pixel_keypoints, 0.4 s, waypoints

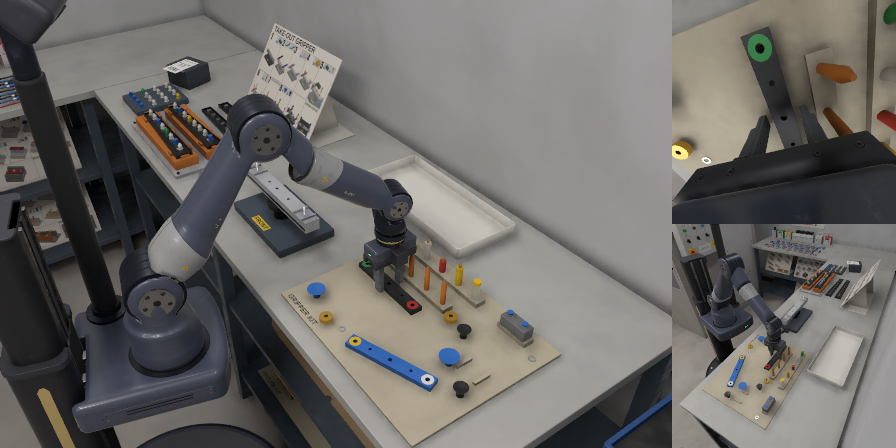R 120 130 1417, 3 80 60, 84 -34 42, 44. Camera 972, -3 -81 -59

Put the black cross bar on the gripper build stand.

R553521500548586507555581494
